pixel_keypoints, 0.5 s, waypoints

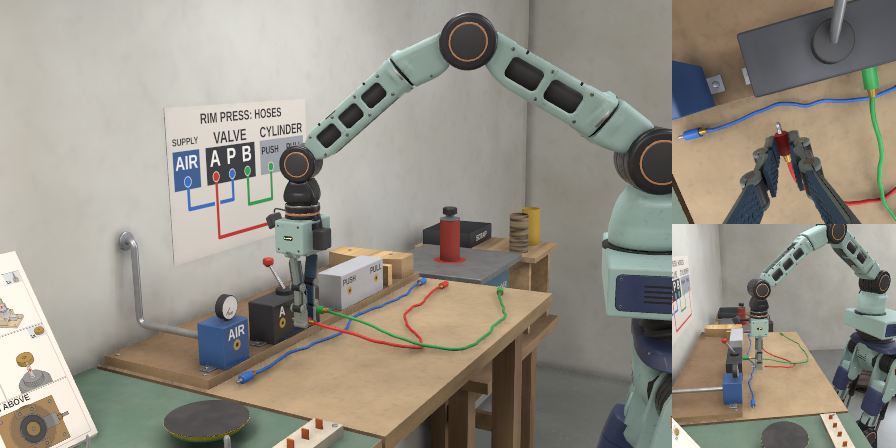R -57 166 1426, 1 98 19, 51 -17 84, 14. Base. Camera 511, -2 -98 -19

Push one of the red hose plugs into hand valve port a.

R462548515460644519466640511 B500500500
